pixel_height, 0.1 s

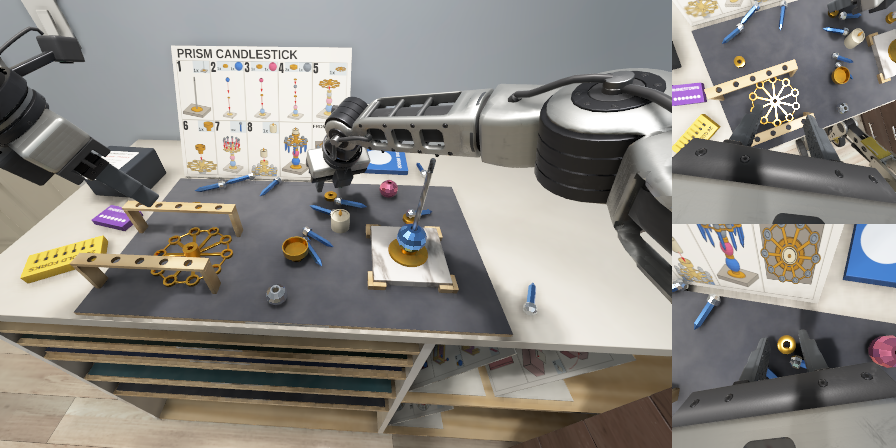R -13 364 507, -16 87 47, 94 0 33, 41. L -273 221 300, 25 90 35, 82 0 -57, 58. Base. Head 3 44. Camera 412, 0 69 72, 100 0 0

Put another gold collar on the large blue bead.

R330183048500500500500 L131186191500500501500 B500500500
